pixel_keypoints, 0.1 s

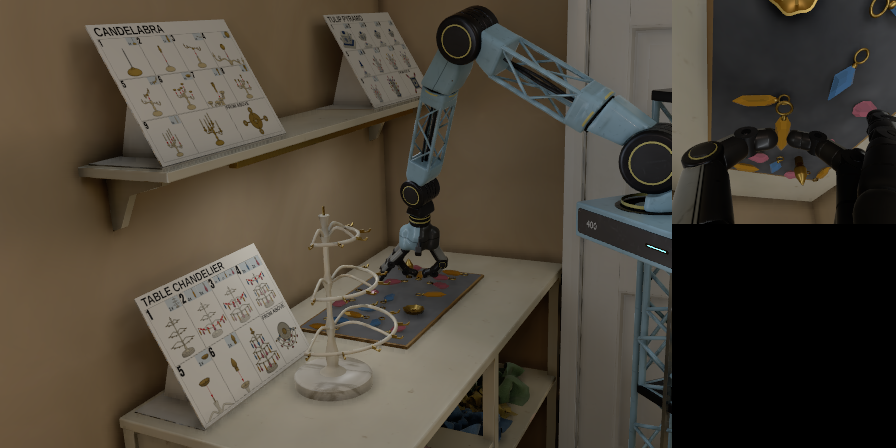R 240 148 2213, 5 87 50, -98 -5 18, 10, tips 0 -20 158, 30 111 167, 0 13 160, -30 108 170. Base. Camera 788, -5 -97 -26

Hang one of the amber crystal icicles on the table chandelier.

R592518475594575473587575471t500506497i500492505m500490496r500502499 B500500500
